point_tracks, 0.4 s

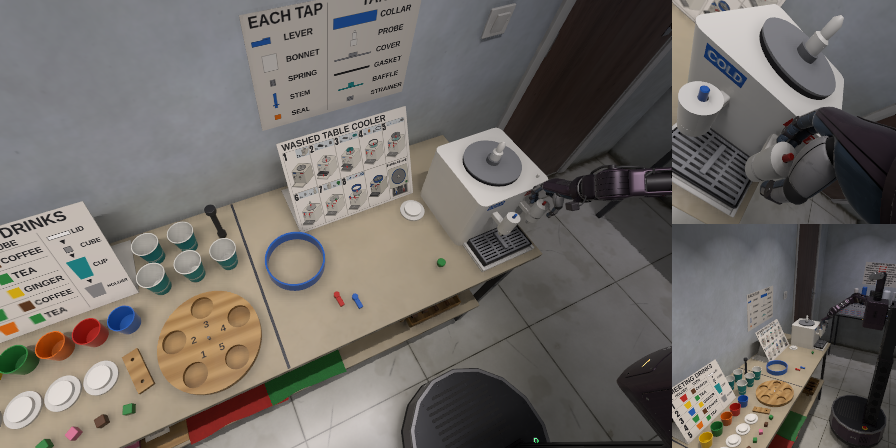R 569 -48 972, 2 60 80, -37 -74 56, 43, tips 12 11 104, 20 67 105, 5 67 105, -8 34 51, -18 33 46. Base. Camera 988, 2 -53 -85
0: (562.4, 174.7, 0.876)
1: (549.3, 213.9, 0.954)
2: (533.1, 197.6, 0.990)
3: (0.012, 0.011, 0.104)
4: (0.020, 0.067, 0.105)
5: (0.005, 0.067, 0.105)
6: (-0.008, 0.034, 0.051)
7: (-0.018, 0.033, 0.046)
base: (0.000, 0.000, 0.000)

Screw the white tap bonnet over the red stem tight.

0: (557.0, 174.2, 0.875)
1: (553.5, 207.7, 0.959)
2: (528.5, 201.7, 0.982)
3: (0.013, 0.011, 0.104)
4: (0.020, 0.068, 0.105)
5: (0.005, 0.068, 0.105)
6: (-0.008, 0.035, 0.054)
7: (-0.018, 0.033, 0.049)
